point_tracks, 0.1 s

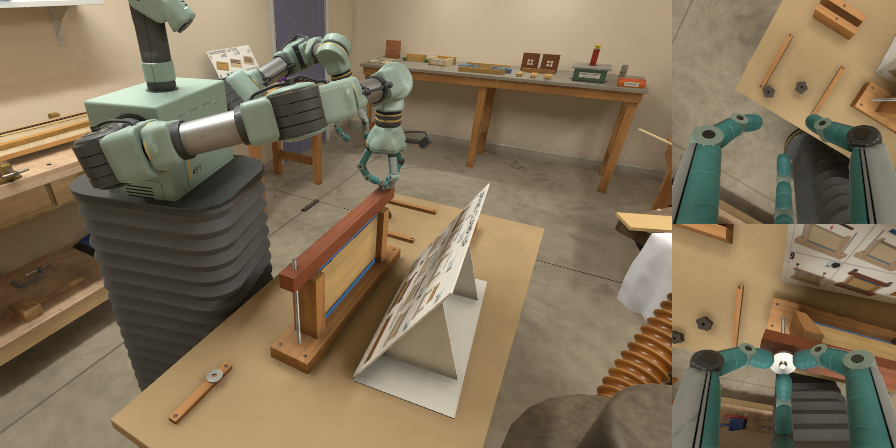R 117 -98 1021, -1 87 50, -70 35 -62, 23, tips 0 -21 133, 17 10 133, -16 9 133. L 68 -271 1235, 31 81 50, 49 32 -81, 57, tips 0 36 147, 32 -18 147, -31 -18 147. Base. Camera 651, 0 -87 -50
0: (385.9, 135.8, 0.961)
1: (388.0, 180.8, 1.034)
2: (376.9, 185.8, 1.008)
3: (0.000, -0.021, 0.133)
4: (0.017, 0.010, 0.133)
5: (-0.016, 0.009, 0.133)
10: (346.0, 92.9, 1.175)
11: (364.9, 133.7, 1.204)
12: (351.1, 130.1, 1.266)
13: (0.000, 0.036, 0.147)
14: (0.032, -0.018, 0.147)
15: (-0.031, -0.018, 0.147)
base: (0.000, 0.000, 0.000)

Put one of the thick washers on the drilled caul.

0: (385.6, 139.7, 0.966)
1: (385.9, 185.1, 1.034)
2: (378.6, 188.4, 1.017)
3: (0.000, -0.018, 0.132)
4: (0.014, 0.008, 0.131)
5: (-0.012, 0.007, 0.131)
10: (346.0, 92.9, 1.175)
11: (364.9, 133.8, 1.204)
12: (351.2, 130.1, 1.266)
14: (0.032, -0.019, 0.147)
15: (-0.032, -0.019, 0.147)
